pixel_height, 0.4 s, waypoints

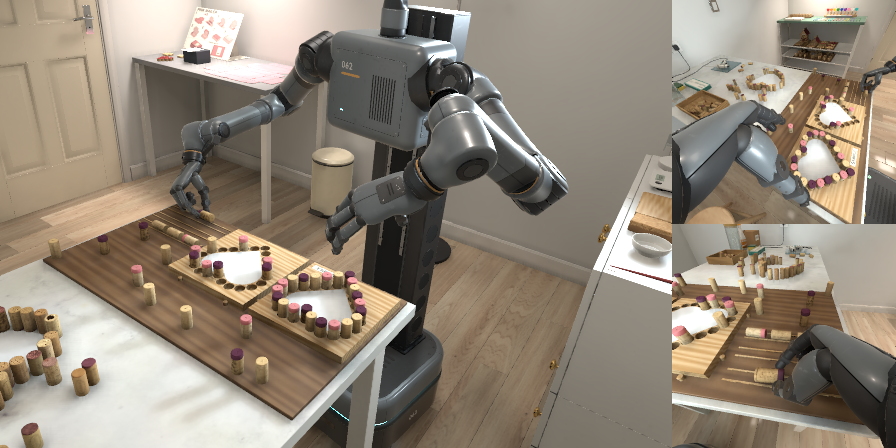R -327 637 1220, 47 83 -32, -69 11 -72, 7, tips 16 29 123, 25 60 125, 6 44 71, -13 40 63. L 76 394 738, -2 86 50, 97 -10 22, 96, tips 17 13 122, 29 -106 123, 6 -107 125, -18 -107 121. Base. Camera 675, 3 47 88, 100 -6 0

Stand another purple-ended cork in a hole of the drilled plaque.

R201192119507489530493t502510498i499490497m500500495r500501495 L367224282 B500500500
